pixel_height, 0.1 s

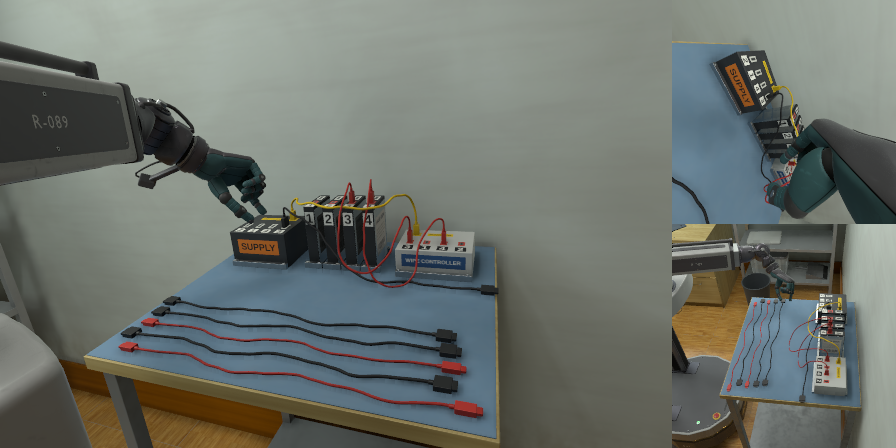R -171 199 714, 52 83 -18, 34 -1 94, 13, tips 15 25 122, 15 70 123, 6 36 87, -8 31 78, -18 32 70. Base. Camera 386, -3 31 95, 100 9 0

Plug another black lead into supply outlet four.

R239217181499500497499t500500500i500500500m500500500r499500499l500500501 B500500500
